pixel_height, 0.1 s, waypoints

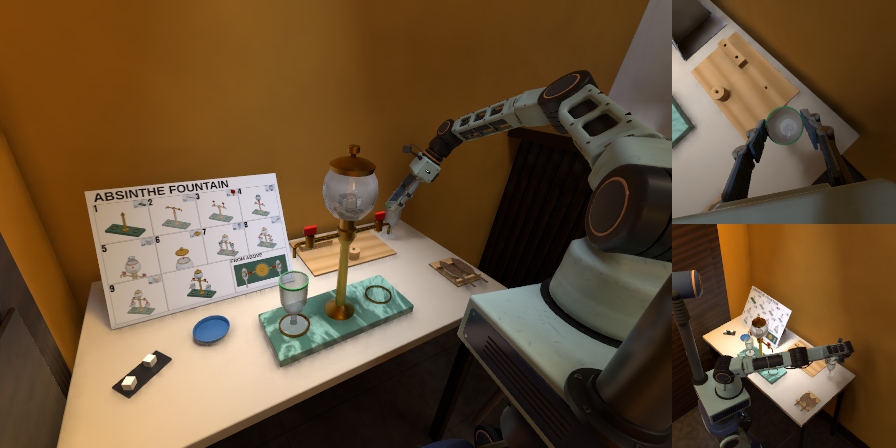R 231 404 966, -49 87 1, 1 0 100, 58. Base. Camera 535, 3 46 89, 100 -6 0

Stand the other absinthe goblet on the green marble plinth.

R394202131500500500490 B500500500
